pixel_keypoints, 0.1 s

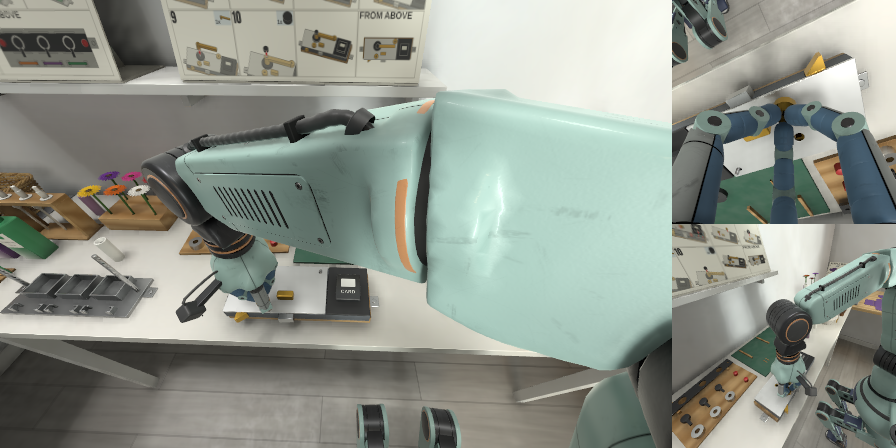R -139 131 412, 1 71 71, -57 -58 59, 6, tips 0 -12 144, 8 5 144, -10 5 143. Base. Head 3 45. Camera 468, 0 -70 -71

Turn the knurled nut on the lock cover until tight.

R404546500432611505417599496t500496502i505503503m495503503 B500500500
